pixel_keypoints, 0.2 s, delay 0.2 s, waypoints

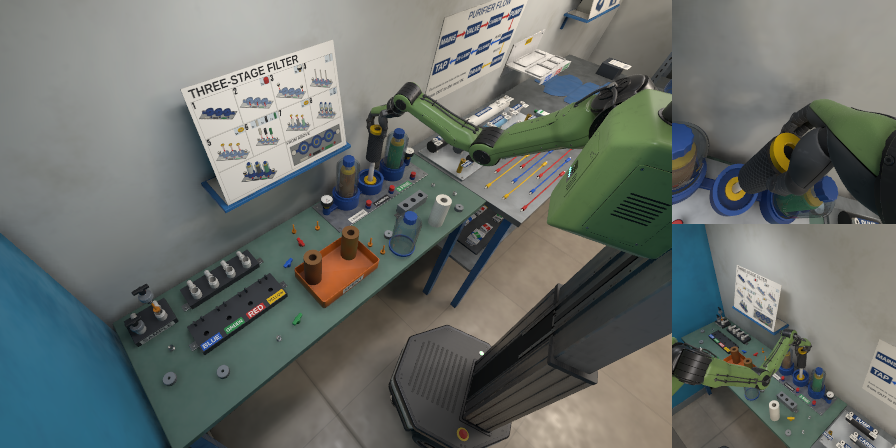R 150 -331 1251, -4 64 77, -48 -68 55, 49, tips 15 15 125, 25 78 125, 7 79 125, -10 42 56. Base. Camera 1010, 3 -64 -77

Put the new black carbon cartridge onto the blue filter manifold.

R541348549541395549534383542t502529494i498485497m499484495r500500501 B500500500
